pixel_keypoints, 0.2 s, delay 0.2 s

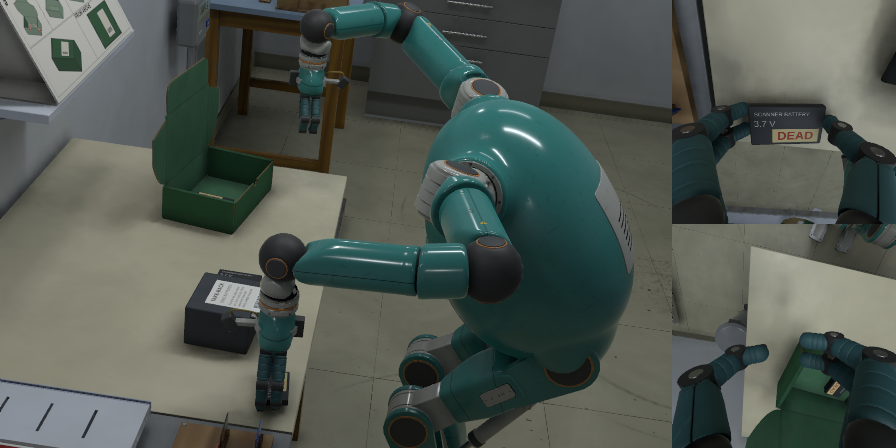R -70 -212 2184, -13 88 46, 14 48 -87, 30, tips 0 -24 130, 12 23 131, -12 23 131. L -103 254 1548, -11 87 47, 2 -47 88, 78, tips 0 51 146, 12 -45 145, -12 -43 142. Base. Camera 972, 11 -88 -46

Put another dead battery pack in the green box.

R474281500467351499469362501t500500500i500500500m500500501 L441630495436702491433749499t500479498i500515500m500517493 B500500500
